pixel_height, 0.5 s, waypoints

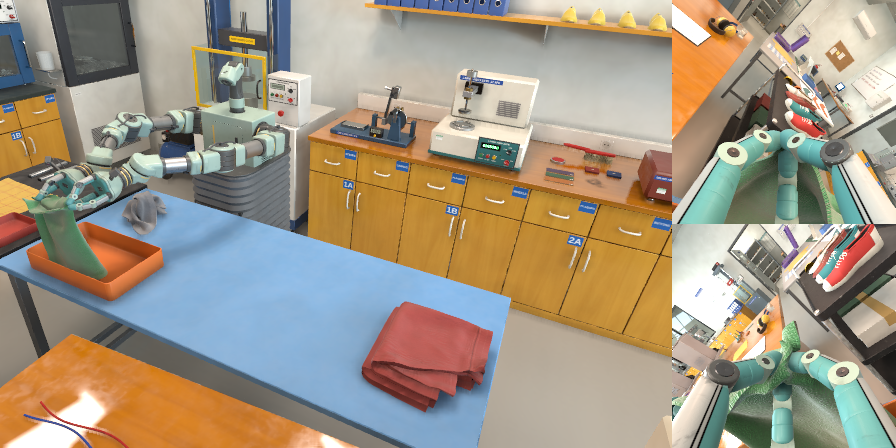R -852 673 1242, -34 13 -93, -19 96 20, 5, tips 0 -8 146, 7 7 146, -12 5 143. L -710 633 1156, -53 13 -84, -27 -96 2, 0, tips 0 3 146, 3 -7 147, -13 -3 141. Base. Camera 940, 3 50 87, 100 -5 0

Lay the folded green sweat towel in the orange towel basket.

R057203232515502493530t500531477i465477464m532483473 L089206274514498492542t500469474i463526457m530513477 B500500500
